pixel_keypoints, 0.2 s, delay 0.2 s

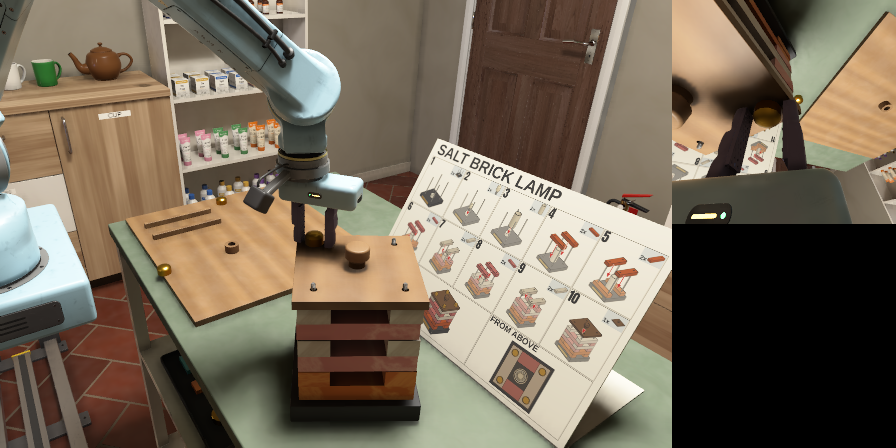R -45 12 711, -2 89 46, -95 -17 28, 33. Base. Camera 544, 2 -89 -46

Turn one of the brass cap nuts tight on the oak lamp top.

R467393484485512512449524457 B500500500
